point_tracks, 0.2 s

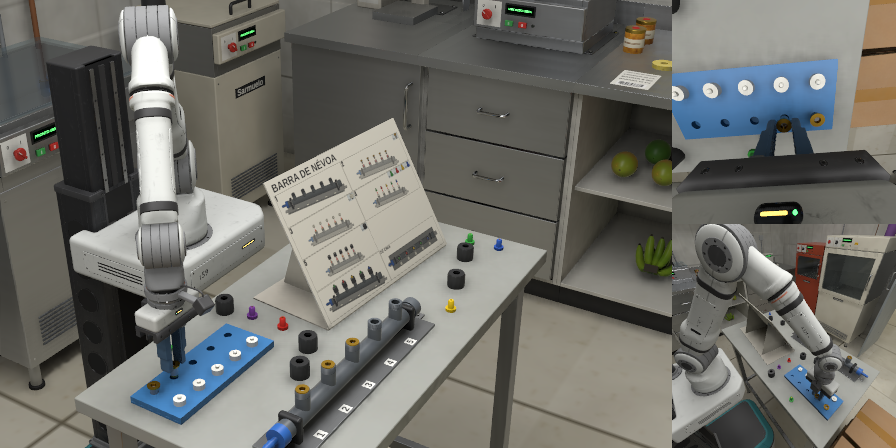R -278 232 1598, 0 89 46, -53 39 -75, 22. Camera 987, -1 -89 -46
0: (166.1, 299.4, 1.543)
1: (180.0, 353.0, 1.614)
2: (164.0, 365.3, 1.583)

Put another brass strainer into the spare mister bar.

0: (184.2, 286.3, 1.539)
1: (196.3, 341.4, 1.608)
2: (182.7, 351.9, 1.581)
